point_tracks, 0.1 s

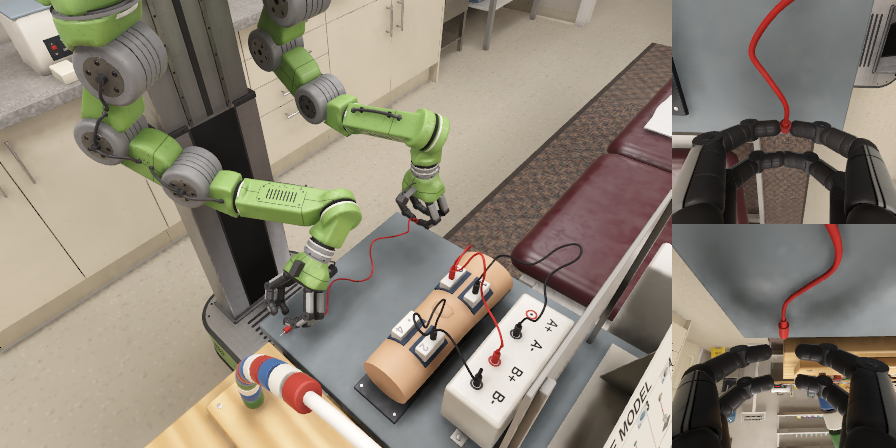R -107 198 929, -45 88 13, 73 44 -53, 22, tips 18 -19 131, 18 19 130, -18 19 130, -18 -19 131. L 206 -12 1086, 10 69 72, -71 -46 54, 7, tips 18 12 130, 18 -11 130, -18 -6 129, -18 6 130. Base. Camera 1566, -7 -71 -70
0: (308.7, 268.3, 0.914)
1: (276.2, 313.6, 0.940)
2: (289.7, 324.8, 0.918)
3: (0.018, -0.019, 0.131)
4: (0.018, 0.019, 0.130)
5: (-0.018, 0.019, 0.130)
6: (-0.018, -0.019, 0.131)
10: (422.8, 180.2, 0.999)
11: (416.1, 215.5, 1.093)
12: (425.2, 220.5, 1.078)
13: (0.018, 0.012, 0.130)
14: (0.018, -0.011, 0.130)
15: (-0.018, -0.006, 0.129)
16: (-0.018, 0.006, 0.130)
base: (0.000, 0.000, 0.000)

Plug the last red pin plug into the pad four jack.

0: (313.7, 273.2, 0.935)
1: (277.9, 316.9, 0.951)
2: (291.1, 328.2, 0.929)
5: (-0.018, 0.018, 0.130)
6: (-0.018, -0.018, 0.131)
10: (422.7, 180.2, 0.999)
11: (417.2, 216.1, 1.091)
12: (423.9, 219.8, 1.080)
13: (0.018, 0.008, 0.128)
14: (0.018, -0.005, 0.127)
15: (-0.018, -0.001, 0.127)
16: (-0.018, 0.001, 0.126)
